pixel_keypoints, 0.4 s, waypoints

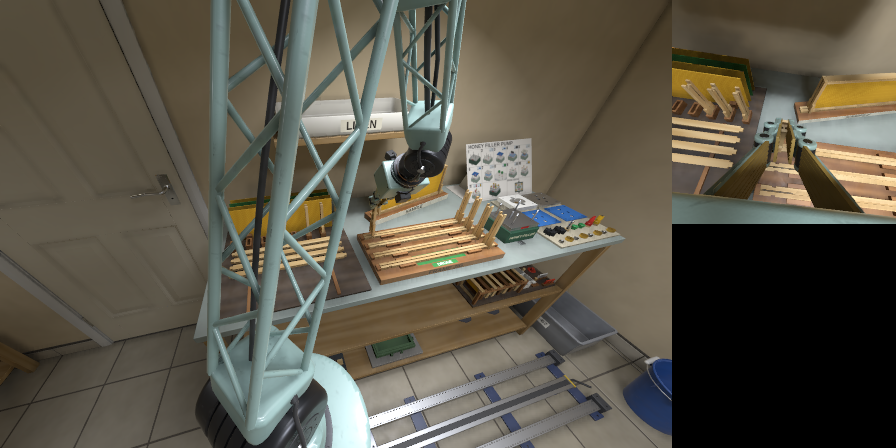R 146 -78 816, -16 24 96, 97 -16 20, 9. Base. Head -106 37. Camera 629, 0 -80 -60

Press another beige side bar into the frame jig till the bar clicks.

R550456515536474515540473512 B500500500
